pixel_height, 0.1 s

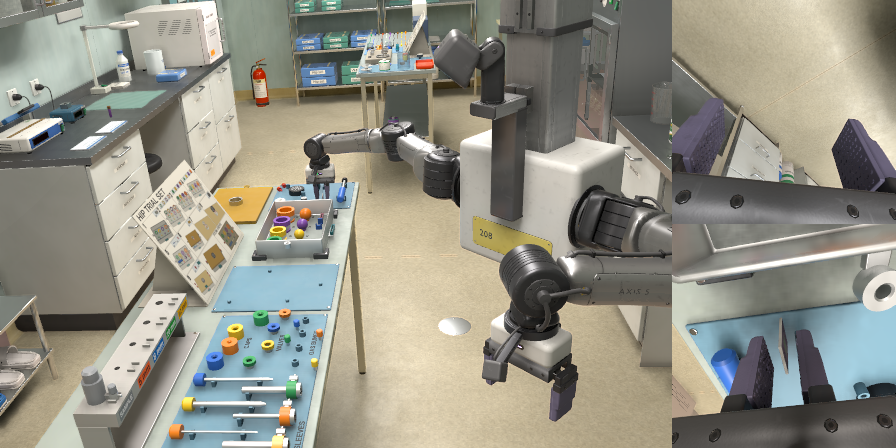R -113 821 2045, 0 100 0, -100 0 6, 24. L 218 600 718, 0 100 0, -63 0 78, 94. Base. Camera 864, -3 42 91, 100 8 0

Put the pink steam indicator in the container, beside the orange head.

R321195037500500500500 L526388264 B500500500
